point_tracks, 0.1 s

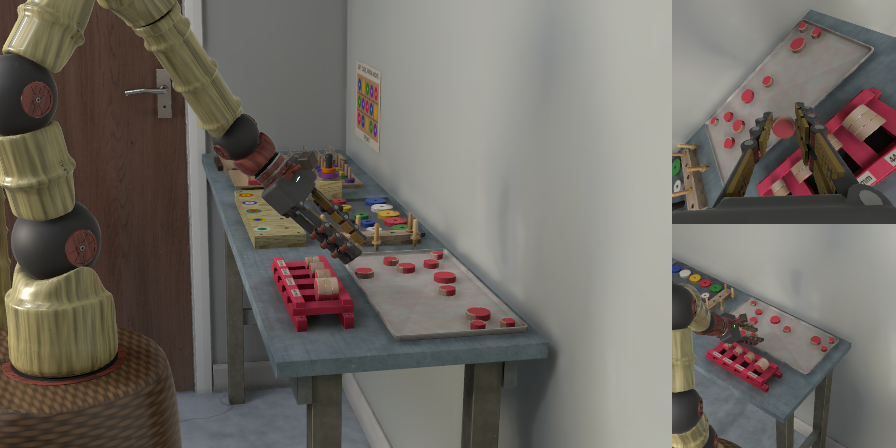R 27 33 1743, 72 66 20, -37 61 -70, 34. Base. Camera 600, 1 -96 -27
0: (300.9, 196.6, 1.719)
1: (355.3, 232.4, 1.761)
2: (344.3, 251.3, 1.724)
base: (0.000, 0.000, 0.000)

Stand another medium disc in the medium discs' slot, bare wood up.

0: (275.8, 207.9, 1.705)
1: (336.6, 231.7, 1.749)
2: (334.8, 245.4, 1.711)
